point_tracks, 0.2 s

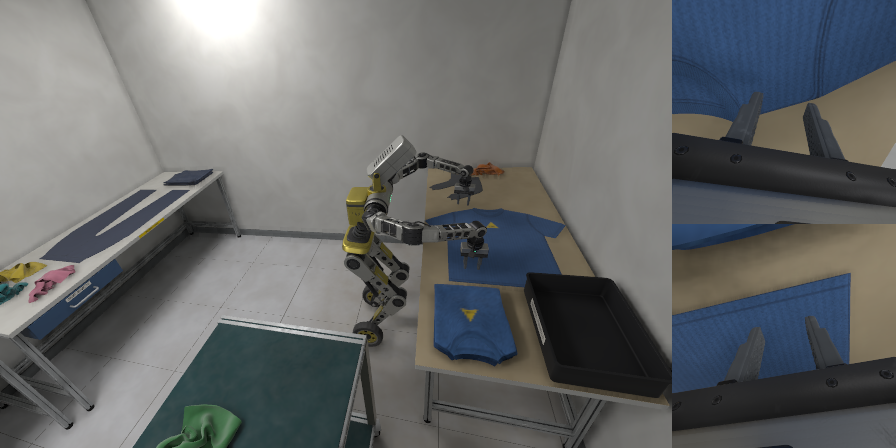R 633 197 1462, 12 83 54, -96 -4 28, 46. L 784 -132 1934, 13 84 53, -89 -14 43, 46. Base. Camera 1913, -13 -83 -54
0: (473.8, 244.7, 1.398)
1: (478.5, 265.7, 1.453)
2: (463.2, 264.6, 1.472)
10: (464.0, 184.1, 1.870)
11: (456.5, 201.0, 1.949)
12: (467.9, 202.2, 1.920)
base: (0.000, 0.000, 0.000)

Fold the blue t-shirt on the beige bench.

0: (475.8, 247.4, 1.400)
1: (480.5, 268.3, 1.455)
2: (465.2, 267.2, 1.474)
10: (465.8, 184.7, 1.889)
11: (458.4, 201.9, 1.964)
12: (469.8, 202.2, 1.942)
